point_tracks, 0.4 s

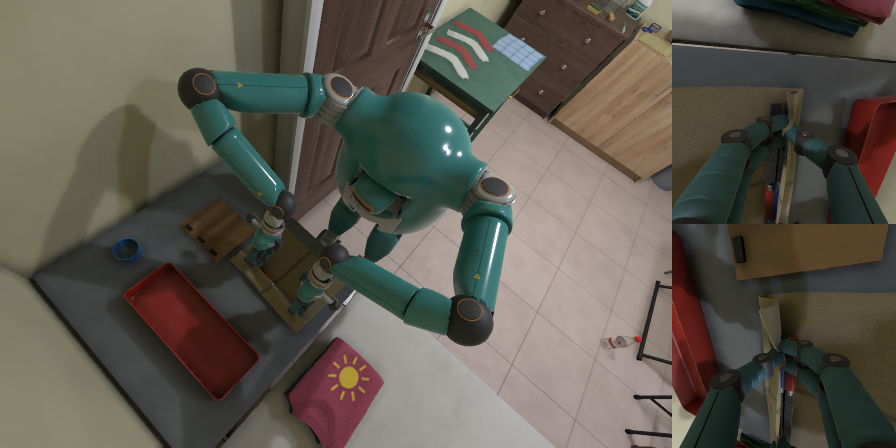R -230 108 917, -43 66 62, 53 -37 76, 0, tips 0 -9 146, 12 3 146, -12 3 147. L -108 235 876, -44 66 61, -54 34 -77, 0, tips 0 9 146, 12 -3 148, -12 -3 148. Base. Camera 924, 20 -47 -86
0: (267.4, 233.9, 0.842)
1: (252.3, 262.1, 0.909)
2: (257.3, 258.8, 0.924)
3: (0.000, -0.009, 0.146)
4: (0.012, 0.003, 0.146)
5: (-0.012, 0.003, 0.147)
10: (313.4, 284.7, 0.803)
11: (293.5, 310.4, 0.868)
12: (298.1, 306.4, 0.883)
13: (0.000, 0.009, 0.146)
14: (0.012, -0.003, 0.148)
15: (-0.012, -0.003, 0.148)
base: (0.000, 0.000, 0.000)

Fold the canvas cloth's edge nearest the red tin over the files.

0: (268.6, 232.9, 0.846)
1: (251.0, 262.5, 0.906)
2: (260.8, 256.2, 0.936)
3: (0.000, -0.019, 0.145)
4: (0.012, 0.017, 0.147)
5: (-0.012, 0.018, 0.146)
10: (315.1, 283.9, 0.806)
11: (293.0, 311.6, 0.864)
12: (302.0, 303.8, 0.894)
13: (0.000, 0.019, 0.145)
14: (0.012, -0.018, 0.147)
15: (-0.012, -0.018, 0.147)
